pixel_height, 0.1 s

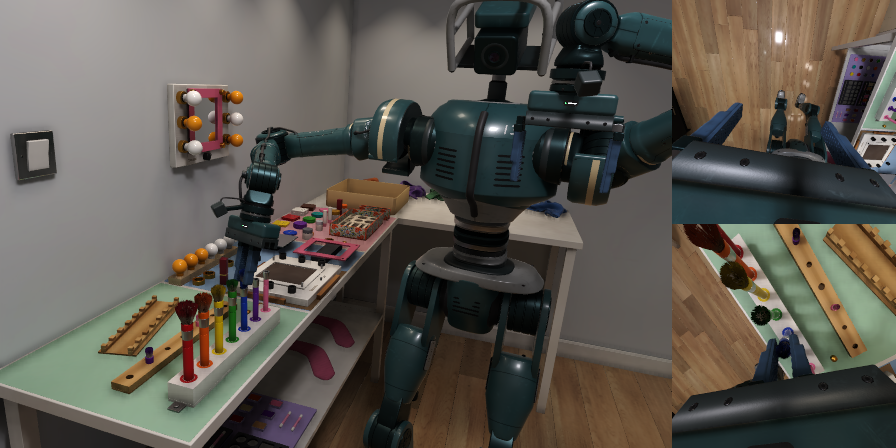R -170 399 962, -15 97 -21, -77 2 63, 17. L 331 118 717, 0 100 0, -88 0 48, 110. Base. Camera 556, 1 27 96, 100 -5 0

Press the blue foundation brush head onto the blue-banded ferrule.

R243286135502500499483 L556177438500500500500 B500500500
